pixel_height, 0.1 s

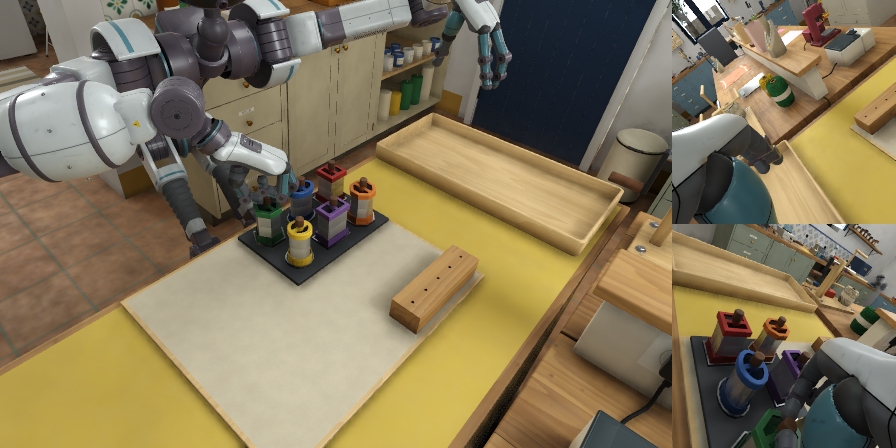R -109 541 696, 6 100 3, 100 -6 4, 3, tips 24 41 132, 27 71 135, 9 56 79. L 291 356 954, 0 100 0, -62 0 78, 119, tips 21 14 152, 30 -130 154, 6 -130 154. Camera 651, 3 64 76, 100 -4 0

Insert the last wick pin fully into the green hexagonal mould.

R268203109500500500501t500499500i500501500m500500500 L462068295
